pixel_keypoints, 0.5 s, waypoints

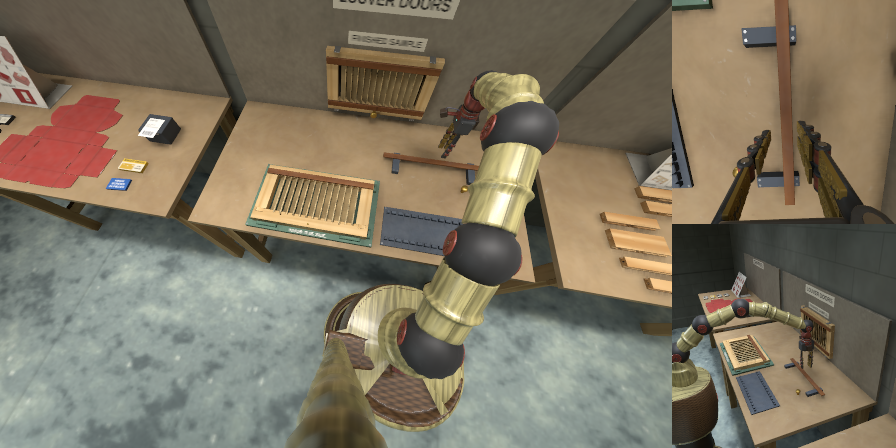R 464 -317 951, -1 40 91, 19 -90 40, 42. Base. Head 11 66. Camera 851, 0 -40 -92

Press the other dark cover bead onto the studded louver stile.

R622360524608401522607384521 B500500500
